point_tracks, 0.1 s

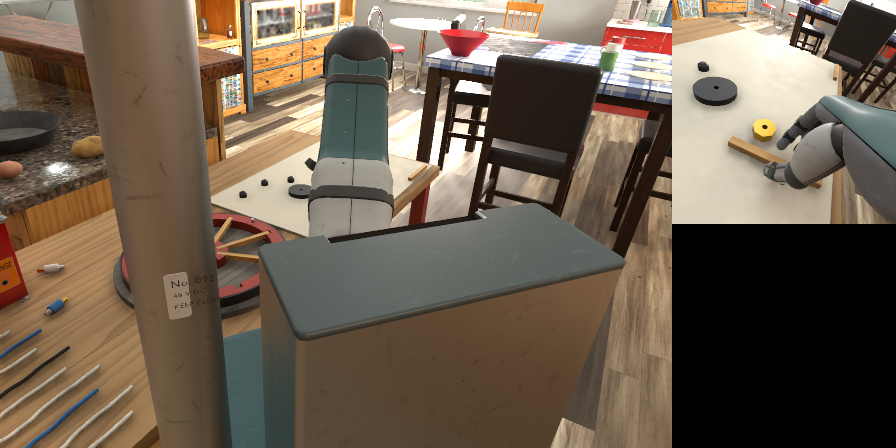R -7 -35 1247, -40 67 62, 51 -40 76, 11, tips 15 28 124, 15 66 125, 6 44 74. Base. Camera 617, 5 -87 -49
0: (351.9, 174.5, 1.173)
1: (329.0, 211.4, 1.235)
2: (335.3, 206.8, 1.259)
3: (0.015, 0.028, 0.124)
4: (0.015, 0.066, 0.125)
5: (0.006, 0.044, 0.074)
base: (0.000, 0.000, 0.000)

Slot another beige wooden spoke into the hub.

0: (351.4, 178.6, 1.178)
1: (328.9, 215.3, 1.241)
2: (335.1, 210.6, 1.265)
4: (0.015, 0.065, 0.125)
